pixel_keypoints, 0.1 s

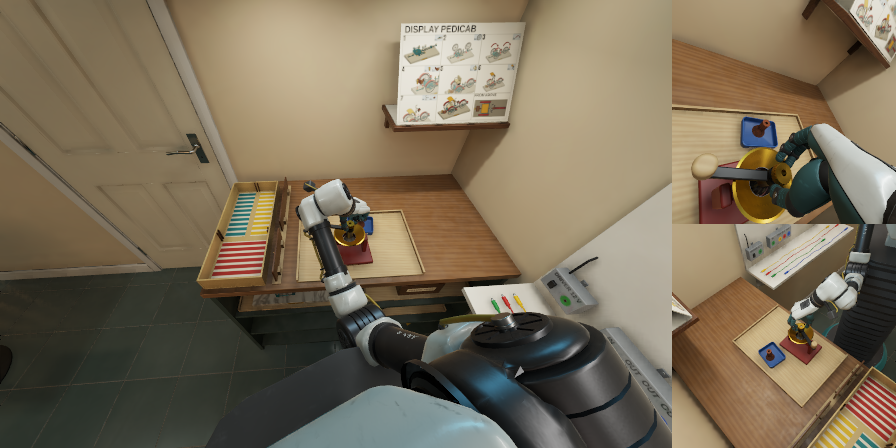R 46 -1 744, 0 67 74, 60 -59 54, 29, tips 14 24 124, 24 69 125, 6 68 124, -10 41 58, -22 41 52. Camera 1551, 0 -67 -74

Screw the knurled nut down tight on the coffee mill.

R515457498513508491514489508t500500500i500500500m500501500r500499503l501500502
